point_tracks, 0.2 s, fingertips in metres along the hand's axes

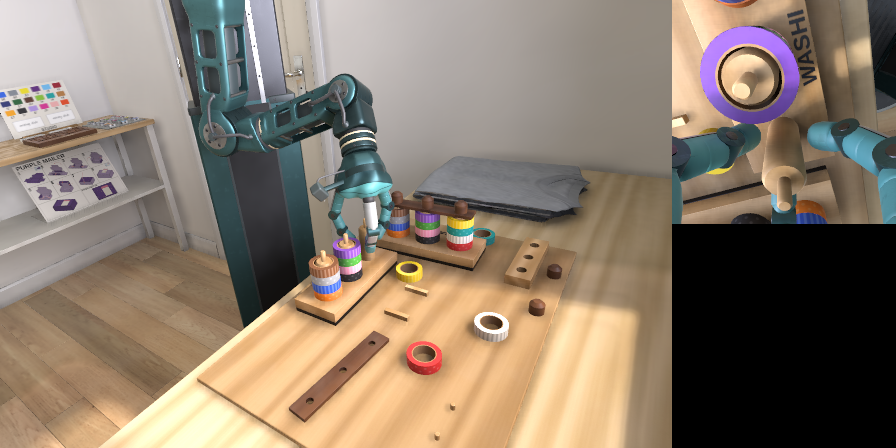R 54 24 746, 9 88 46, -17 -44 88, 39, tips 0 -27 152, 24 14 152, -24 14 152. Base. Camera 436, -10 -89 -45
0: (361.0, 173.6, 0.691)
1: (369.1, 244.6, 0.720)
2: (361.5, 229.1, 0.772)
3 thumb: (0.000, -0.027, 0.152)
4 index: (0.024, 0.014, 0.152)
5 middle: (-0.024, 0.014, 0.152)
base: (0.000, 0.000, 0.000)

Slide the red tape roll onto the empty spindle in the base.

0: (359.2, 155.3, 0.677)
1: (369.4, 230.6, 0.698)
2: (359.6, 212.1, 0.765)
3 thumb: (0.000, -0.036, 0.152)
4 index: (0.032, 0.018, 0.152)
5 middle: (-0.031, 0.018, 0.152)
